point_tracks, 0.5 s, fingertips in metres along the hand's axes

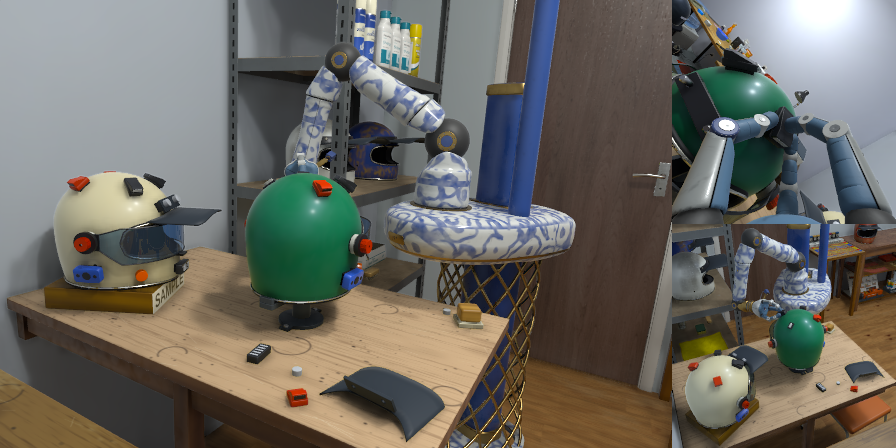R -74 -109 1065, 10 10 -99, -90 -42 -14, 16, tips 0 -16 145, 7 6 141, -14 18 145. Base. Camera 429, 5 -98 -21
0: (300.8, 175.3, 1.184)
1: (309.7, 178.5, 1.068)
2: (295.3, 171.7, 1.063)
3 thumb: (0.000, -0.016, 0.145)
4 index: (0.007, 0.006, 0.141)
5 middle: (-0.014, 0.018, 0.145)
base: (0.000, 0.000, 0.000)

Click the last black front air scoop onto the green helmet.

0: (300.8, 177.6, 1.182)
1: (308.7, 181.4, 1.065)
2: (296.4, 175.6, 1.061)
3 thumb: (0.000, 0.004, 0.133)
4 index: (-0.011, -0.005, 0.127)
5 middle: (0.011, -0.002, 0.126)
base: (0.000, 0.000, 0.001)
